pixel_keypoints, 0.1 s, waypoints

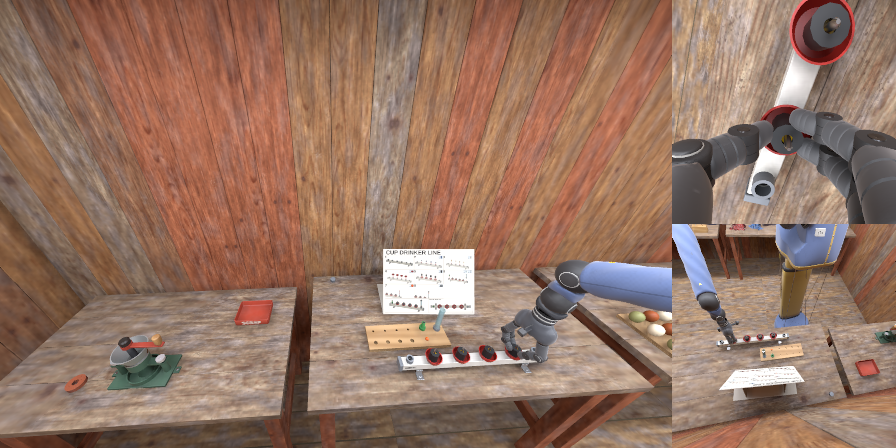R 648 446 802, -3 85 53, -31 -51 80, 17, tips 0 -21 176, 15 14 177, -15 23 179. Base. Camera 882, 0 -87 -49

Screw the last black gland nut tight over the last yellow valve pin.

R697651497688690492675672503t500496500i500502500m500504500 B500500500
